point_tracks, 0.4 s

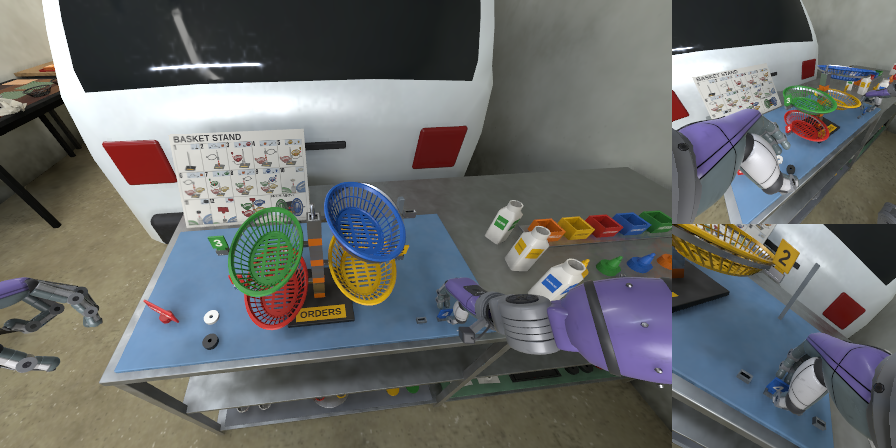R 259 203 591, -1 68 74, -11 -73 67, 19, tips 15 30 124, 24 64 125, 6 64 125, -10 40 66. L -353 152 334, 49 71 51, -24 67 -70, 40, tips 15 -19 125, 24 -75 126, 6 -75 126, -10 -41 66. Base. Head -6 44. Camera 1387, 0 -72 -69
0: (466.1, 284.4, 0.503)
1: (449.6, 318.3, 0.578)
2: (442.9, 302.1, 0.604)
3: (0.015, 0.030, 0.124)
4: (0.024, 0.064, 0.125)
5: (0.006, 0.064, 0.125)
6: (-0.010, 0.040, 0.066)
10: (-48.1, 285.3, 0.272)
11: (43.1, 362.4, 0.313)
12: (88.2, 316.7, 0.355)
13: (0.015, -0.019, 0.125)
14: (0.024, -0.075, 0.126)
15: (0.006, -0.075, 0.126)
16: (-0.010, -0.041, 0.066)
base: (0.000, 0.000, 0.000)
head: (-0.108, 0.760)

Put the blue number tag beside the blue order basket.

0: (466.2, 284.9, 0.502)
1: (449.0, 316.9, 0.580)
2: (443.7, 304.1, 0.601)
3: (0.015, 0.034, 0.124)
4: (0.024, 0.060, 0.125)
5: (0.006, 0.059, 0.125)
10: (-48.1, 285.3, 0.272)
11: (42.9, 362.5, 0.313)
12: (88.2, 316.6, 0.355)
head: (-0.110, 0.760)
